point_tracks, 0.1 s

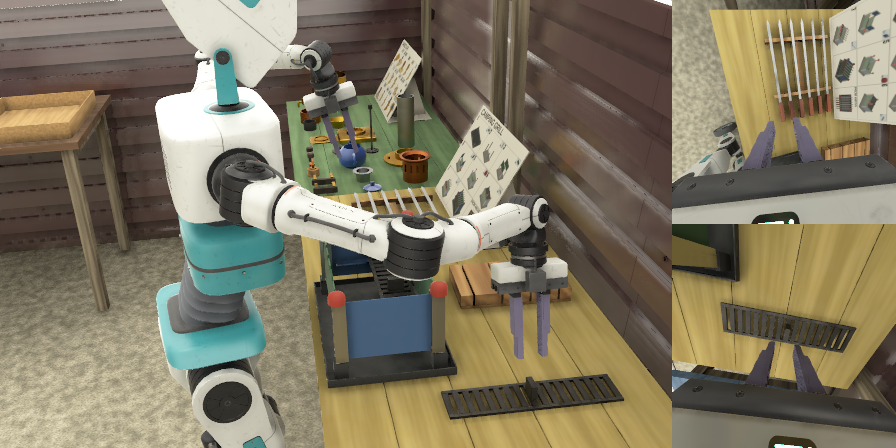R 360 233 1375, 7 98 18, 99 -9 9, 34. L 27 -193 1928, 29 83 47, 95 -30 -4, 34. Base. Camera 920, -6 -90 -43
0: (528.2, 286.1, 1.354)
1: (515.7, 350.4, 1.373)
2: (543.8, 347.3, 1.378)
10: (332.0, 106.6, 1.871)
11: (355.3, 145.4, 1.927)
12: (335.6, 151.8, 1.929)
base: (0.000, 0.000, 0.000)

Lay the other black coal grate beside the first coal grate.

0: (528.8, 299.1, 1.363)
1: (517.1, 362.8, 1.382)
2: (545.3, 359.7, 1.385)
10: (332.0, 106.7, 1.871)
11: (355.3, 145.5, 1.927)
12: (335.5, 151.9, 1.929)
